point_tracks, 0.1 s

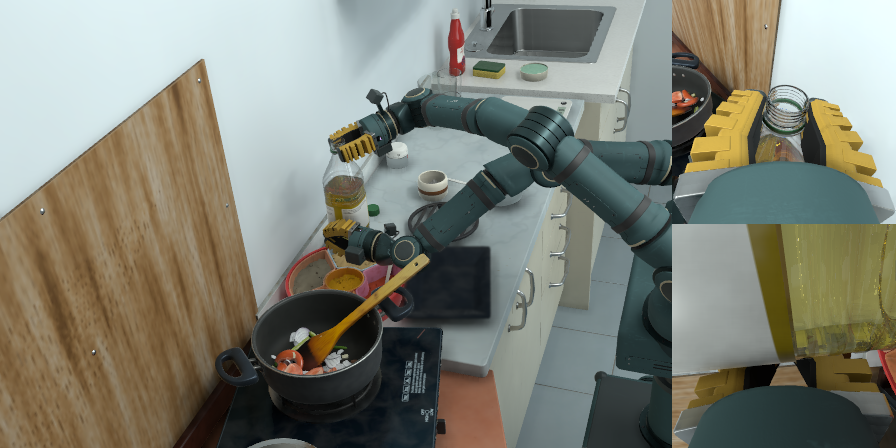R -11 25 1844, -85 -20 49, 13 82 56, 0. L 9 -159 1772, -88 46 -14, -38 -48 79, 29. Camera 1212, -12 -83 -55
0: (377.8, 246.2, 1.785)
1: (329.3, 230.5, 1.838)
2: (330.5, 238.0, 1.849)
10: (388.8, 122.3, 1.789)
11: (334.7, 142.6, 1.791)
12: (343.7, 152.2, 1.753)

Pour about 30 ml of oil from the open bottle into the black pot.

0: (378.3, 246.2, 1.785)
1: (329.0, 230.6, 1.835)
2: (330.4, 238.0, 1.848)
10: (385.2, 121.4, 1.774)
11: (332.2, 144.7, 1.774)
12: (339.9, 153.0, 1.743)
